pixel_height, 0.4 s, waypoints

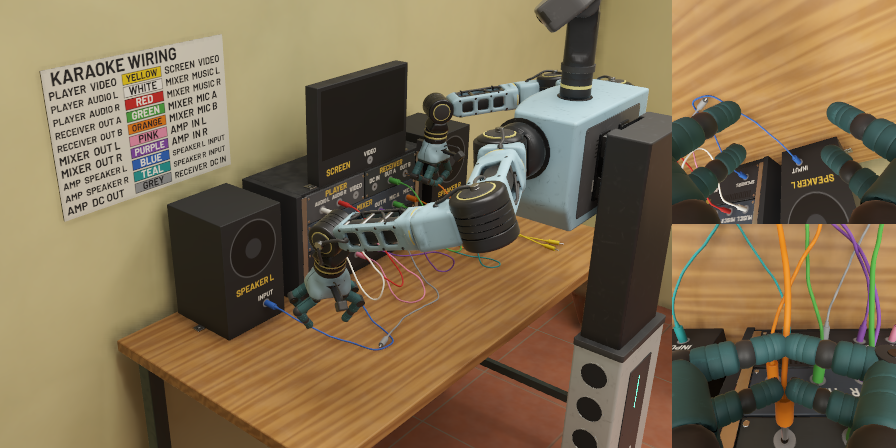R 245 809 2007, -4 100 4, -67 0 -74, 0, tips 19 -4 107, 19 6 107, -19 8 107, -19 -8 107. L -31 823 1371, -9 95 29, -95 0 -30, 57, tips 19 36 119, 19 -37 119, -19 -37 119, -19 37 119. Base. Camera 1015, 0 41 91, 100 1 0

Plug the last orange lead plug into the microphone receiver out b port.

R426185209500500500500t500508494i500488490m500487490r500513490 L323316192t500501500i500500500m500500500r500500500 B500500500
